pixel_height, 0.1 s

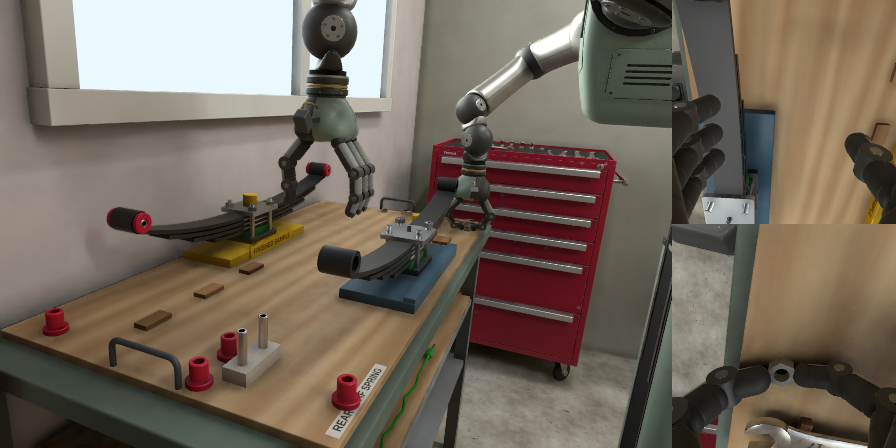R 355 331 1229, 0 100 0, -99 0 12, 14, tips 0 -18 129, 23 101 130, 0 14 130, -23 102 129. L -12 153 717, 0 100 -1, -91 1 41, 93, tips 0 56 145, 23 -54 147, 0 -54 147, -23 -54 147. Base. Camera 343, 1 26 97, 100 -5 0

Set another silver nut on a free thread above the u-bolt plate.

R465231008500500500496t500501499i500497502m500497498r500497502 L322197190500500500501t500500500i500500500m500500500r500500500 B500500500
